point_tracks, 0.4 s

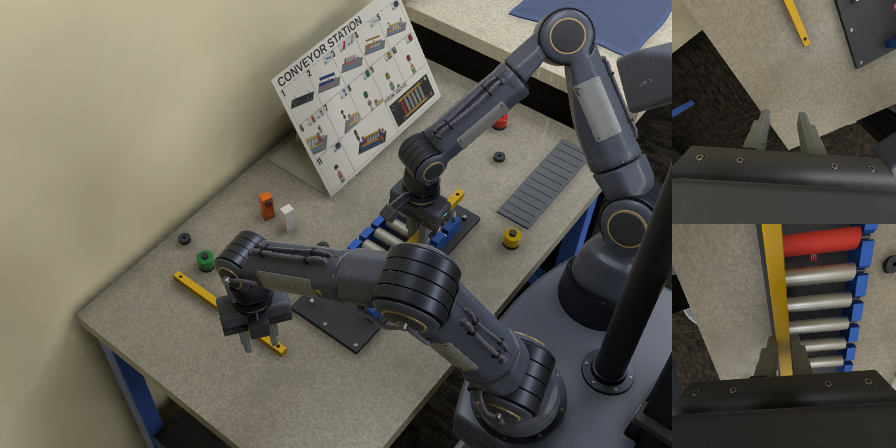R 161 24 1691, 3 63 78, -77 -48 42, 15. L -127 195 1440, 3 64 77, 96 -23 15, 34. Base. Camera 1447, -3 -63 -77
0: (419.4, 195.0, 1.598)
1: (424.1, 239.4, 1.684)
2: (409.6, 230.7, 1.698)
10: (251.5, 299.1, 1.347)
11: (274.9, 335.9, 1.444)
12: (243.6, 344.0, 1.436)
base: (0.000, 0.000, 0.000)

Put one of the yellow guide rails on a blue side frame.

0: (418.2, 203.4, 1.599)
1: (419.9, 245.6, 1.688)
2: (411.7, 240.6, 1.696)
10: (251.5, 299.0, 1.348)
11: (274.9, 335.8, 1.444)
12: (243.6, 343.9, 1.436)
